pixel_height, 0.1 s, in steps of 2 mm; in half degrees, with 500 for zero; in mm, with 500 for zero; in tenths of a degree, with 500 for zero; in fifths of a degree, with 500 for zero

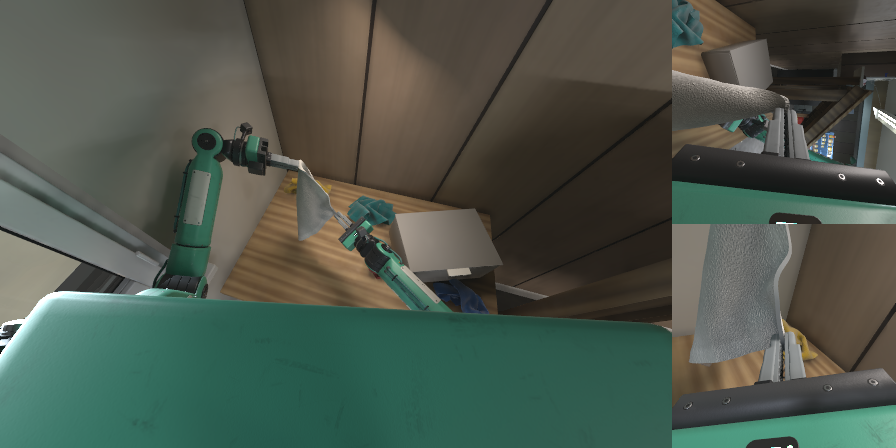R 11 664 445, -59 8 80, 72 -40 57, 3. L -116 440 465, 95 30 1, 30 -92 -26, 2. Base. Head 3 58. Camera 1703, 0 85 53, 100 0 0

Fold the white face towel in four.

R340217521509511491503 L293167628498486494498 B500500500 E499500
